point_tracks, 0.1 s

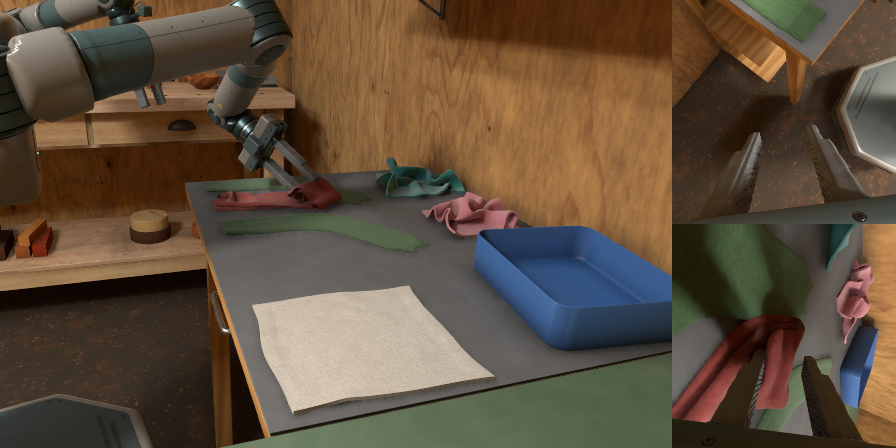R -63 -85 1253, 71 68 -19, 50 -68 -54, 40. L -455 -305 1426, 28 94 20, -42 30 -86, 48. Base. Camera 1203, 3 -94 -35
0: (268.1, 147.9, 1.276)
1: (299.8, 193.5, 1.270)
2: (312.7, 173.9, 1.237)
10: (134.3, 51.8, 1.403)
11: (141.6, 101.8, 1.397)
12: (160.6, 98.5, 1.456)
base: (0.000, 0.000, 0.000)

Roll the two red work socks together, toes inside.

0: (269.1, 146.4, 1.274)
1: (299.8, 193.4, 1.270)
2: (314.4, 171.4, 1.233)
10: (134.3, 51.8, 1.403)
11: (141.5, 101.8, 1.397)
12: (160.6, 98.5, 1.456)
